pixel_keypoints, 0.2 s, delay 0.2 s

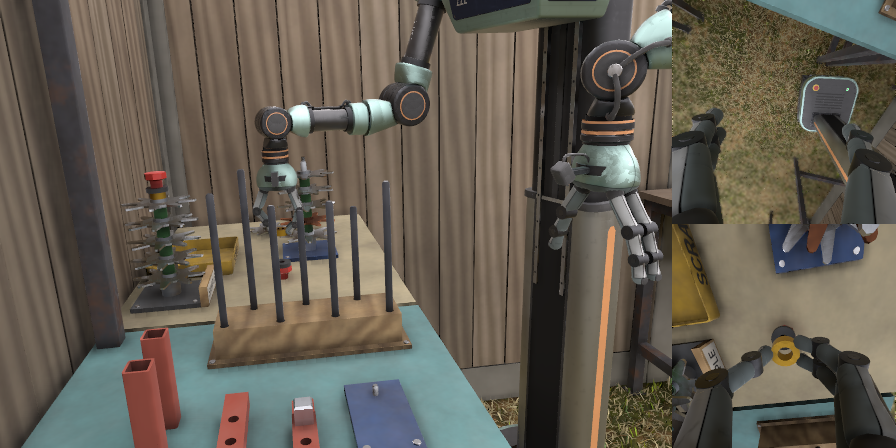R -127 7 1195, 4 97 25, 100 -4 0, 22, tips 0 -20 145, 12 18 146, -12 20 146. L 348 39 699, 5 96 26, -36 -22 91, 126, tips 0 75 145, 12 -74 147, -12 -74 147. Base. Camera 422, -5 -97 -25

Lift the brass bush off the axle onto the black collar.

R439459499436537500449535500t500509497i500493498m500492498 L765409500 B500500500
